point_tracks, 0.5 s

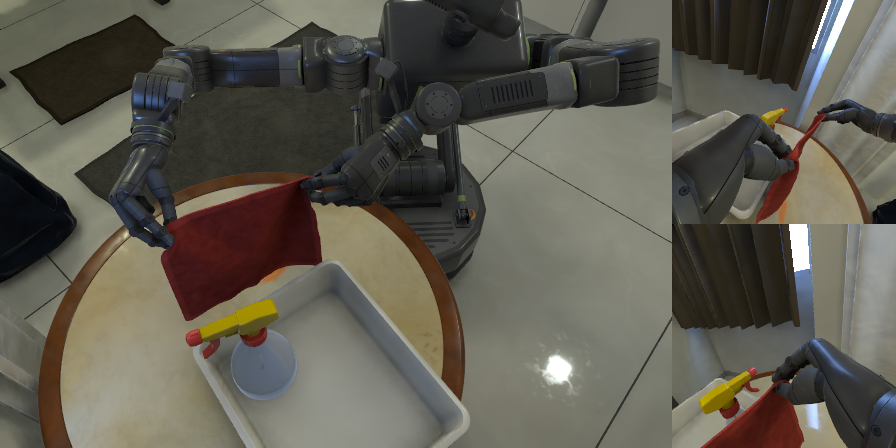R -247 18 738, 45 88 14, -65 44 -62, 0, tips 15 38 126, 25 48 125, 8 50 127, -10 43 56, -22 42 51. L -38 -60 793, -82 25 51, 20 -72 67, 0, tips 14 -38 126, 23 -48 125, 7 -50 126, -10 -43 56, -22 -42 51. Camera 1581, 0 -57 -82
0: (123.3, 161.8, 0.721)
1: (171.3, 232.6, 0.744)
2: (159.5, 238.8, 0.732)
3: (0.015, 0.038, 0.126)
4: (0.025, 0.048, 0.125)
5: (0.008, 0.050, 0.127)
6: (-0.010, 0.043, 0.056)
7: (-0.022, 0.042, 0.051)
10: (376.7, 160.9, 0.731)
11: (312.1, 180.7, 0.799)
12: (309.2, 189.2, 0.786)
13: (0.014, -0.038, 0.126)
14: (0.023, -0.048, 0.125)
15: (0.007, -0.050, 0.126)
16: (-0.010, -0.043, 0.056)
17: (-0.022, -0.042, 0.051)

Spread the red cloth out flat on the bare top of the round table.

0: (123.4, 161.7, 0.721)
1: (171.3, 232.5, 0.744)
2: (159.5, 238.7, 0.732)
3: (0.017, 0.058, 0.118)
4: (0.022, 0.040, 0.122)
5: (0.005, 0.040, 0.121)
6: (-0.011, 0.043, 0.056)
7: (-0.021, 0.041, 0.052)
10: (376.7, 160.8, 0.731)
11: (312.1, 180.6, 0.799)
12: (309.2, 189.1, 0.786)
13: (0.017, -0.058, 0.118)
14: (0.021, -0.040, 0.121)
15: (0.006, -0.042, 0.121)
